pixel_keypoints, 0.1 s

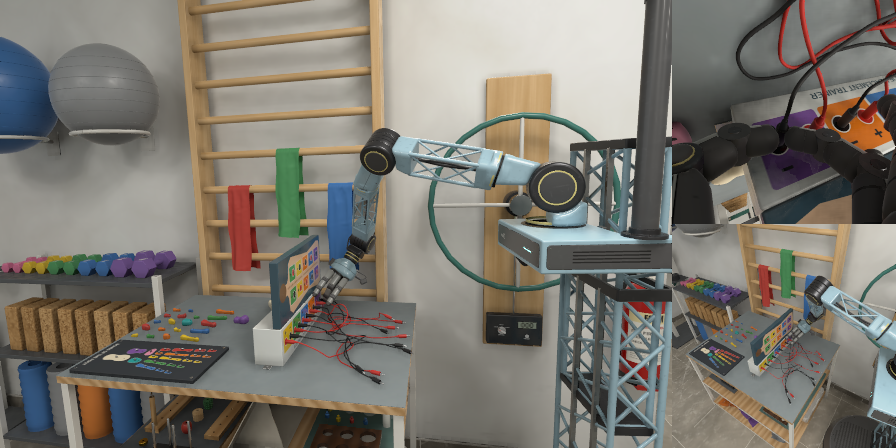R -41 292 1637, -54 82 -19, -7 -27 -96, 4, tips 0 -17 158, 30 94 176, 0 11 162, -30 95 176. Camera 1394, -4 -99 -15

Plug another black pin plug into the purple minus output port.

R504571499488612502487610495t500499500i500500500m500501500r500499500
